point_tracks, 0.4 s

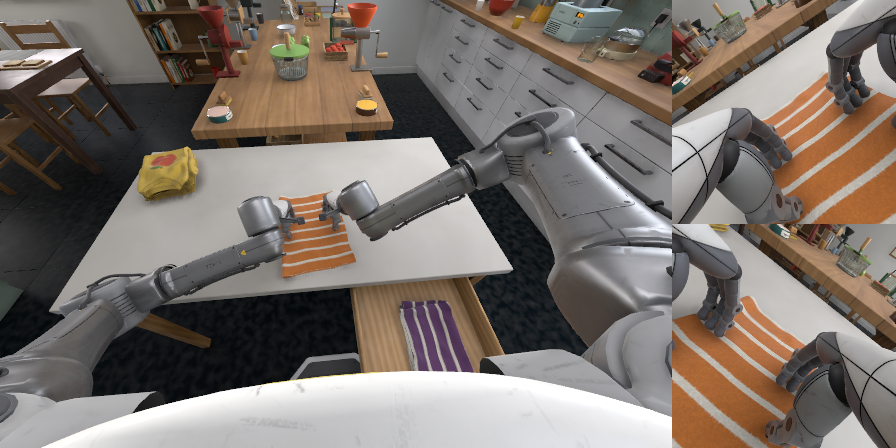R -16 -11 749, -8 62 78, -34 -76 56, 43, tips 14 21 134, 25 81 136, 7 81 135, -11 81 132. L -149 12 729, 9 58 81, 9 80 -59, 44, tips 14 -21 134, 25 -81 136, 6 -81 136, -12 -81 132. Base. Camera 1414, 0 -60 -80
0: (332.8, 193.8, 0.655)
1: (333.3, 226.9, 0.731)
2: (327.1, 212.7, 0.766)
3: (0.014, 0.021, 0.134)
4: (0.025, 0.081, 0.136)
5: (0.007, 0.081, 0.135)
6: (-0.011, 0.081, 0.132)
10: (278.7, 202.4, 0.632)
11: (289.1, 234.8, 0.710)
12: (289.6, 218.9, 0.748)
13: (0.014, -0.021, 0.134)
14: (0.025, -0.081, 0.136)
15: (0.006, -0.081, 0.136)
16: (-0.012, -0.081, 0.132)
base: (0.000, 0.000, 0.000)

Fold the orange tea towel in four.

0: (332.6, 194.5, 0.656)
1: (333.1, 227.4, 0.733)
2: (327.0, 213.2, 0.768)
6: (-0.011, 0.082, 0.132)
10: (278.7, 203.0, 0.633)
11: (289.1, 235.2, 0.712)
12: (289.6, 219.4, 0.749)
14: (0.025, -0.081, 0.135)
16: (-0.012, -0.082, 0.132)
